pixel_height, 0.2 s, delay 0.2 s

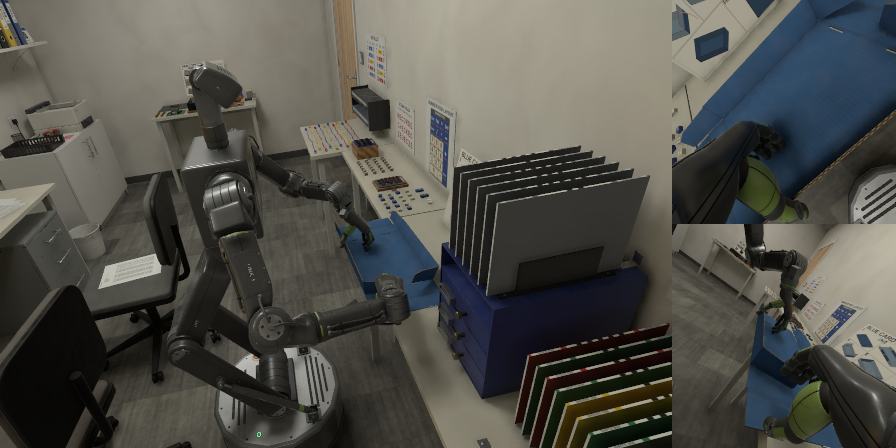R 58 779 875, -1 91 42, 1 -42 91, 58, tips 15 10 124, 21 84 125, 4 84 125, -12 85 122, -28 87 109. L -12 805 1200, -29 96 -4, -95 -29 -7, 77, tips 15 1 125, 20 -91 125, 4 -90 125, -12 -87 121, -27 -87 110. Base. Camera 834, -5 50 86, 99 10 0

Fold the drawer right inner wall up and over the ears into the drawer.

R382310011526488501501t500500500i500500500m500500500r500500500 L352248018500500505498t500499500i501501501m500499501r500500500l500498499 B500500500
